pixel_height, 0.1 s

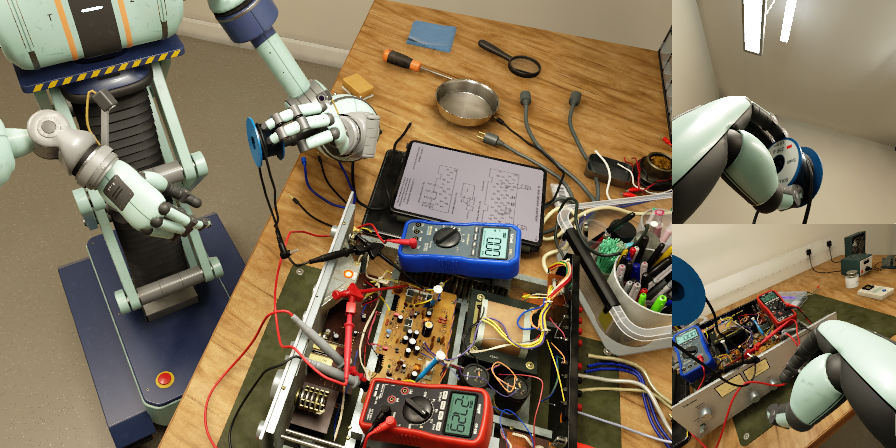R -170 659 588, 66 67 34, 46 0 -89, 16, tips 15 25 124, 15 68 125, 6 44 74, -10 40 66. L -64 539 618, -84 -4 -54, -30 86 42, 37, tips 15 -20 123, 24 -73 125, 5 -71 125, -10 -43 56. Camera 879, 4 75 66, 100 -5 0

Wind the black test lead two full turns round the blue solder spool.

R197211220500500500501t500500500i500500500m500500500r500500500 L269137343498500499485t503475494i498512498m501510497r500501501
